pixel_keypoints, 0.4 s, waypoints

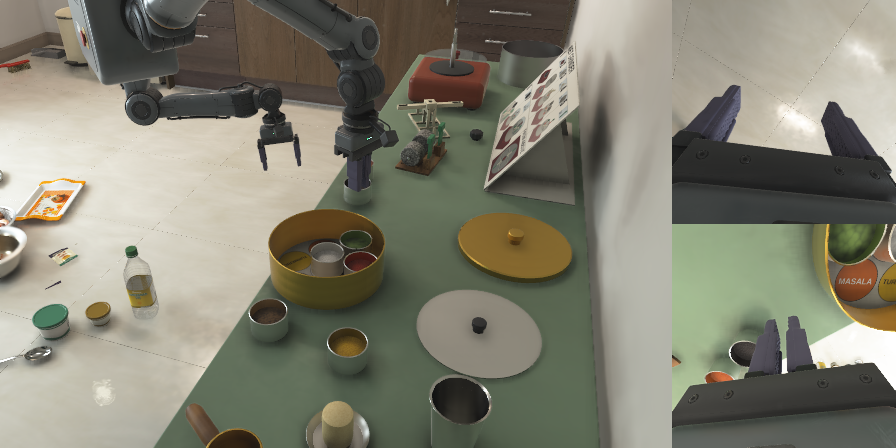R 46 -86 1143, 0 83 56, -68 41 -60, 12. L -167 -187 1726, 12 88 46, -99 13 2, 94. Base. Camera 1352, 0 -83 -56

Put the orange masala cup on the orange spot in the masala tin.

R525311619529382611519389613 L439353500 B500500500
